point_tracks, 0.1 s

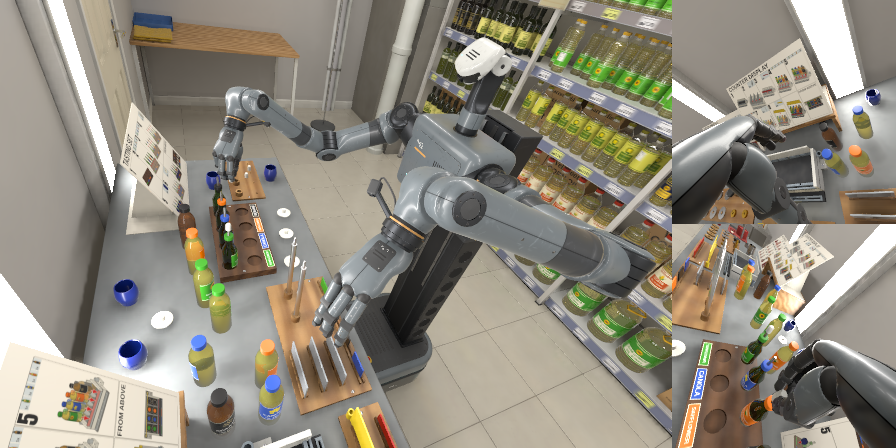R -320 -152 996, -17 74 64, -23 61 -76, 5, tips 17 37 123, 25 60 124, 6 57 124, -14 43 56. L 21 131 534, -17 75 64, 67 -38 63, 96, tips 17 13 122, 29 -106 123, 6 -107 125, -18 -107 121. Base. Camera 815, 17 -75 -64
0: (229.6, 138.0, 0.918)
1: (232.9, 171.7, 1.005)
2: (229.1, 175.7, 0.986)
3: (0.017, 0.037, 0.123)
4: (0.025, 0.060, 0.124)
5: (0.006, 0.057, 0.124)
6: (-0.014, 0.043, 0.056)
10: (364.4, 252.3, 0.457)
11: (369.0, 284.9, 0.570)
12: (323.1, 323.1, 0.497)
13: (0.017, 0.013, 0.122)
14: (0.029, -0.106, 0.123)
15: (0.006, -0.107, 0.125)
16: (-0.018, -0.107, 0.121)
base: (0.000, 0.000, 0.000)

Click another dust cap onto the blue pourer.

0: (225.5, 144.9, 0.877)
1: (228.7, 179.9, 0.962)
2: (225.4, 183.4, 0.946)
3: (0.019, 0.055, 0.116)
4: (0.024, 0.051, 0.121)
5: (0.006, 0.049, 0.120)
6: (-0.013, 0.043, 0.056)
10: (364.3, 252.5, 0.457)
11: (368.9, 285.0, 0.570)
12: (323.0, 323.2, 0.497)
